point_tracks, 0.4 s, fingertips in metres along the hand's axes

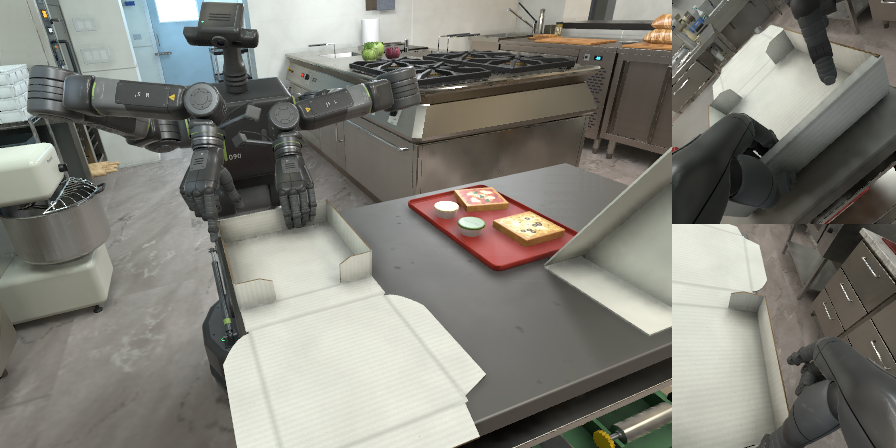R -210 -8 809, 25 84 48, -23 53 -81, 71, tips 15 -12 123, 15 104 124, 6 44 74, -10 40 66, -22 39 60. L -99 -7 921, 7 91 41, -18 -39 90, 3, tips 15 -42 122, 19 -61 125, 3 -59 124, -12 -57 121, -28 -73 109. Base. Camera 1279, -6 -89 -46
0: (201.0, 162.0, 0.751)
1: (235.9, 206.9, 0.846)
2: (215.0, 231.7, 0.772)
3 thumb: (0.015, -0.012, 0.123)
4 index: (0.015, 0.104, 0.124)
5 middle: (0.006, 0.044, 0.074)
6 ring: (-0.010, 0.040, 0.066)
7 little: (-0.022, 0.039, 0.060)
10: (283.2, 167.2, 0.872)
11: (289.3, 218.0, 0.931)
12: (290.2, 222.0, 0.910)
13 thumb: (0.015, -0.042, 0.122)
14 index: (0.019, -0.061, 0.125)
15 middle: (0.003, -0.059, 0.124)
16 ring: (-0.012, -0.057, 0.121)
17 little: (-0.028, -0.073, 0.109)
base: (0.000, 0.000, 0.000)

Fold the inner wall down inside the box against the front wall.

0: (201.1, 161.9, 0.751)
1: (236.0, 206.8, 0.846)
2: (215.1, 231.5, 0.772)
3 thumb: (0.014, -0.011, 0.123)
4 index: (0.015, 0.106, 0.124)
7 little: (-0.021, 0.039, 0.059)
10: (283.2, 166.0, 0.881)
11: (289.4, 218.4, 0.930)
12: (290.1, 221.3, 0.912)
13 thumb: (0.019, -0.067, 0.110)
14 index: (0.020, -0.043, 0.117)
15 middle: (0.004, -0.052, 0.121)
16 ring: (-0.012, -0.054, 0.120)
17 little: (-0.027, -0.070, 0.109)
